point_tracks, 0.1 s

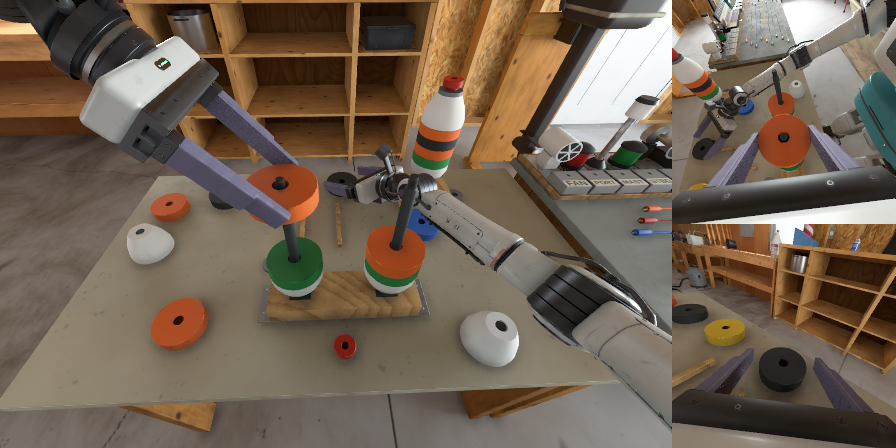R 25 -129 742, -54 -23 81, 80 -43 41, 110. L -66 -45 317, 65 52 56, 1 72 -69, 88. Base. Head 0 46. Camera 489, 0 -69 -72
0: (371.5, 181.7, 0.644)
1: (325.1, 185.8, 0.715)
2: (361.5, 169.2, 0.768)
10: (183.8, 110.1, 0.250)
11: (273.3, 217.6, 0.279)
12: (285.4, 160.7, 0.354)
base: (0.000, 0.000, 0.000)
head: (0.001, 0.810)

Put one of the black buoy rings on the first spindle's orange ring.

0: (370.1, 184.9, 0.655)
1: (324.5, 188.6, 0.726)
2: (360.5, 172.0, 0.779)
10: (198.4, 145.4, 0.277)
11: (279.4, 236.2, 0.310)
12: (288.4, 185.2, 0.377)
